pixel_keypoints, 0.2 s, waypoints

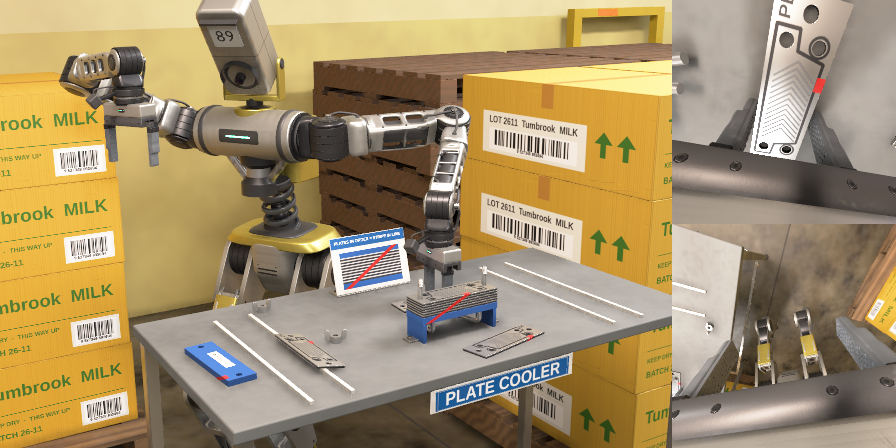R -442 -143 1903, 2 97 25, -85 -12 51, 110. L 227 161 1942, 2 97 25, -44 -22 87, 57. Base. Camera 658, -2 -97 -25

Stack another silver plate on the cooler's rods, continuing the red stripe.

L601528500593600496608612504
